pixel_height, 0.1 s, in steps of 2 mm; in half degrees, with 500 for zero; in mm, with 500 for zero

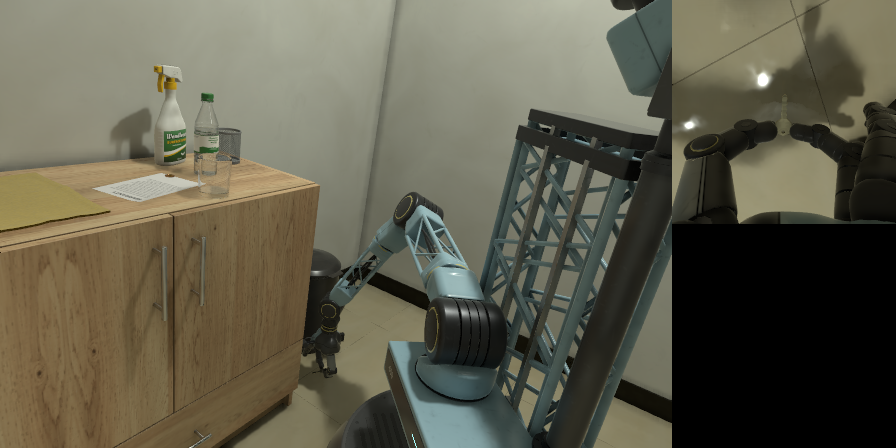R 84 1093 1412, 0 100 1, -42 -1 91, 14, tips 0 -20 158, 30 108 169, 0 17 160, -30 110 168. Camera 1150, 4 34 94, 99 -12 0

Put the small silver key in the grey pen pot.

R325362047502500501486t500502499i500498501m500496498r500495503
